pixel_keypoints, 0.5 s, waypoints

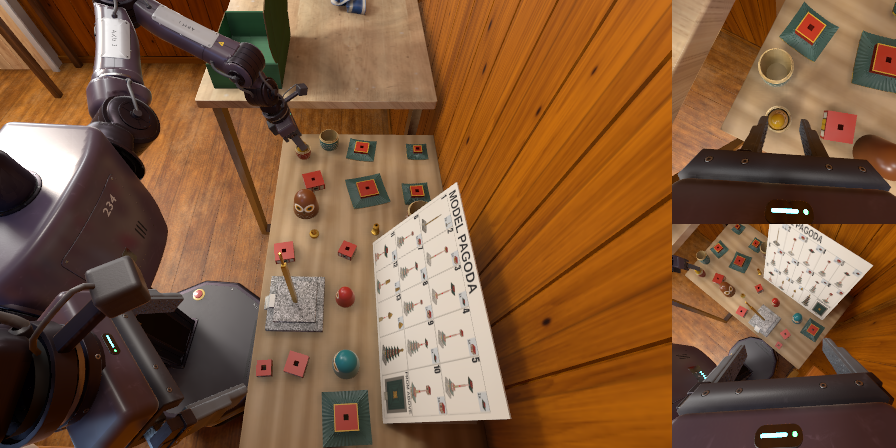R -137 122 339, 34 19 92, 67 64 -38, 110. L -107 -250 1022, 36 36 86, 35 80 -48, 45. Base. Camera 819, -1 -52 -85

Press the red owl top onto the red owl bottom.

R236721500 L456396390474462375483425392 B500500500
